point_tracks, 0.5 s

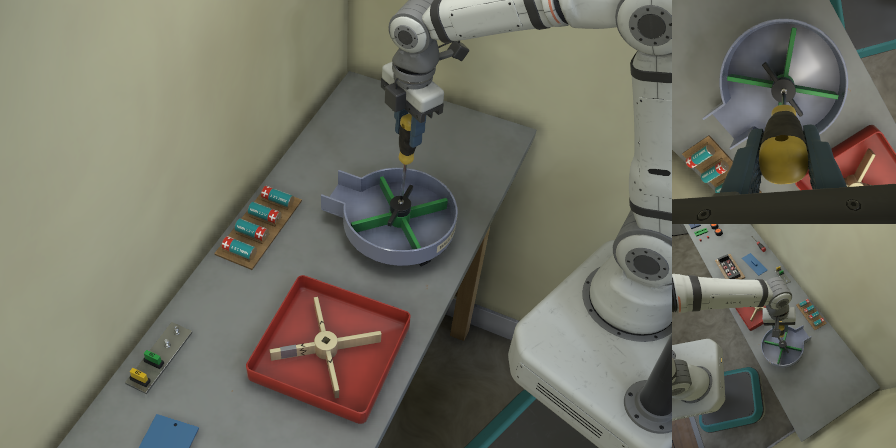R 125 -158 1470, 0 66 75, 56 62 -55, 31. Base. Camera 1268, 0 -66 -75
0: (412.0, 76.8, 1.380)
1: (398.8, 123.4, 1.484)
2: (416.6, 140.0, 1.456)
base: (0.000, 0.000, 0.000)

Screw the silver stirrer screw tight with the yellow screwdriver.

0: (408.7, 76.0, 1.381)
1: (398.5, 131.7, 1.470)
2: (410.1, 129.6, 1.473)
base: (0.000, 0.000, 0.001)
